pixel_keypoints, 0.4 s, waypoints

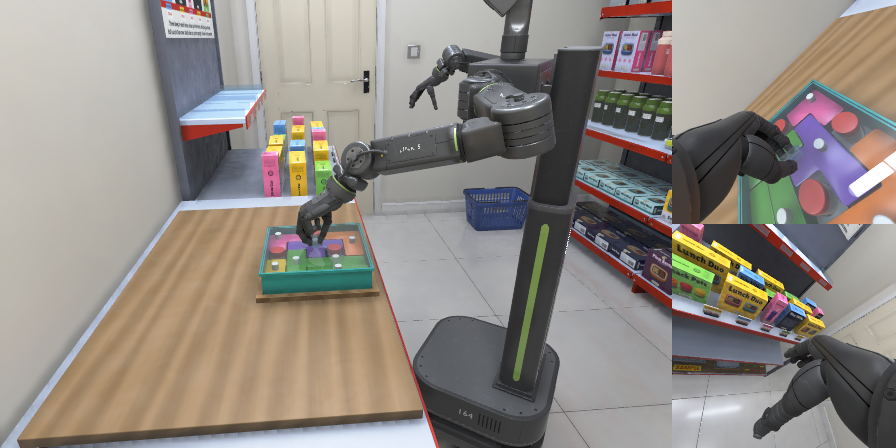R 337 -453 1640, 2 92 40, -85 -20 49, 81, tips 13 -10 103, 18 89 104, 3 90 105, -11 90 102, -24 88 86. L -45 33 920, -1 91 41, 100 -2 5, 7, tips 13 -30 104, 19 -49 105, 5 -49 105, -9 -35 47, -18 -35 43. Base. Camera 490, -2 -92 -40

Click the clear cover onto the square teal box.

R588275500t500500500 L478447502484524502474524502t501486495i499508497m500507497r500500500l500500500 B500500500
